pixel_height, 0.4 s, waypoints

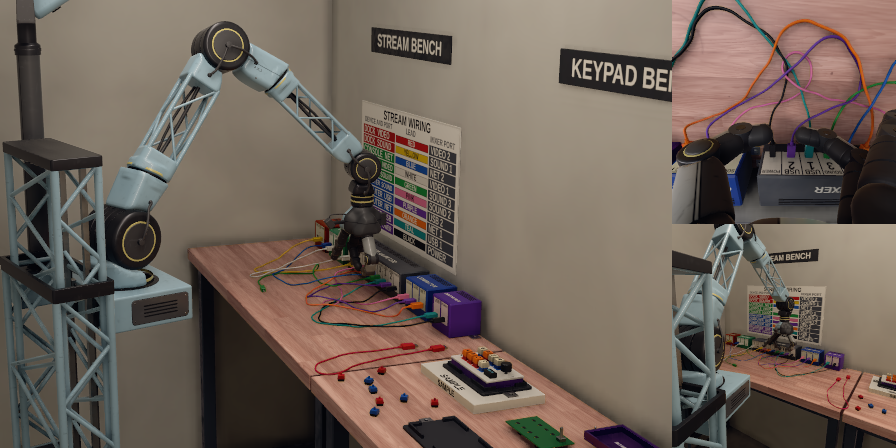R 72 731 2611, 1 100 1, -34 -1 94, 27, tips 0 -26 158, 30 125 157, 0 24 160, -30 125 157. Base. Camera 818, 0 23 97, 100 -1 0

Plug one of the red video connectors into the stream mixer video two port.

R378287087500503500499t500500500i500500500m500500500r500501499 B500500500
